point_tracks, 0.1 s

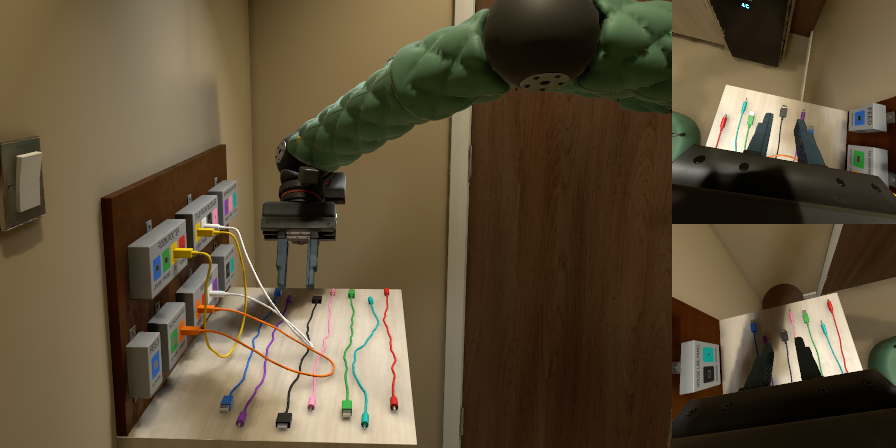R -34 -7 1539, 4 66 75, 100 1 -6, 30. L -59 83 1094, -3 90 -43, -100 -1 6, 31. Base. Camera 1300, 0 -98 -20
0: (315.7, 178.8, 1.450)
1: (306.9, 219.5, 1.541)
2: (330.9, 219.7, 1.538)
10: (299.4, 206.6, 1.145)
11: (278.1, 278.9, 1.096)
12: (312.1, 279.3, 1.093)
base: (0.000, 0.000, 0.000)

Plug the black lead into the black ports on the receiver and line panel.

0: (309.5, 198.7, 1.458)
1: (301.0, 237.9, 1.549)
2: (324.9, 238.1, 1.546)
10: (291.7, 232.0, 1.154)
11: (270.0, 304.8, 1.104)
12: (303.7, 305.3, 1.101)
